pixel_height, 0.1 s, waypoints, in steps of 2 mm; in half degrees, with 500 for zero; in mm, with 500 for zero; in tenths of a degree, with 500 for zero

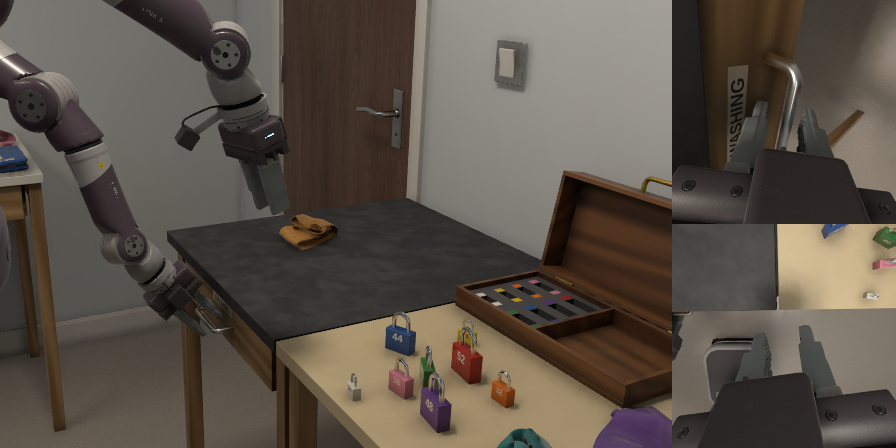R -86 314 1056, 25 96 13, 61 -5 -79, 30. L -230 630 1320, 57 76 29, -68 64 -36, 32. Base. Camera 1363, 1 31 95, 100 -2 0

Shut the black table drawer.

R269200525500499500500 L205320366500500500500 B500500500
